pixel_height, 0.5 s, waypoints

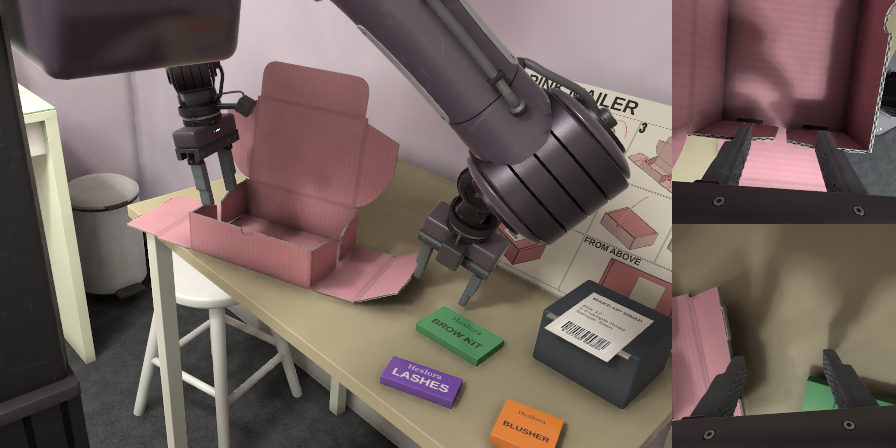R 184 514 800, -12 94 31, 82 27 -50, 67. L -176 471 993, 19 98 -8, -45 1 -89, 57. Base. Camera 551, 2 47 88, 100 -5 0

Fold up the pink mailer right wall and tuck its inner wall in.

R414253068526493540501 L216196069499500501502 B500500500
